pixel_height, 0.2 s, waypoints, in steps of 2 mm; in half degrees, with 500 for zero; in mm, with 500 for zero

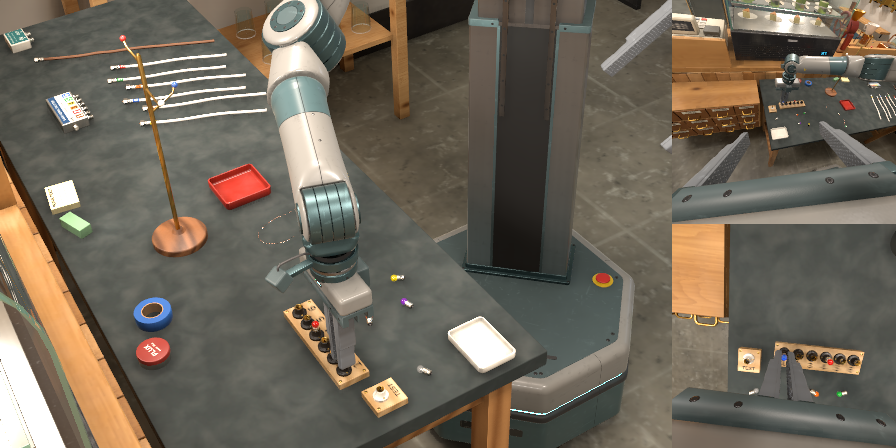R -69 1052 982, 0 100 -1, -45 1 89, 10. L 325 692 1038, -73 68 -9, -35 -26 90, 128. Camera 1898, -5 64 77, 100 8 0

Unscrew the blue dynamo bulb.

R341354423500434501499 L642102603500500500500
